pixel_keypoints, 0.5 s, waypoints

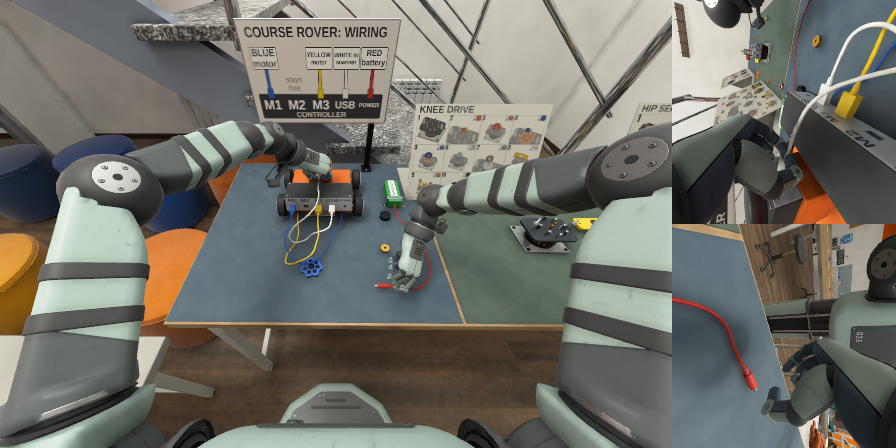R 132 126 544, -49 56 67, -2 76 -65, 14, tips 14 20 91, 14 58 91, 6 36 62, -8 34 55. L -45 -133 663, 3 21 98, -100 -5 4, 0, tips 17 -29 90, 16 -43 91, 6 -37 54, -9 -34 49. Base. Head 0 49. Camera 546, 0 -66 -75

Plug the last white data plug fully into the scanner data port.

R591540504552564507555588499t500500500i500500500m500500500r500500499 L478400499477429499488430499t497508501i498486501m500500507r500502506 B500500500
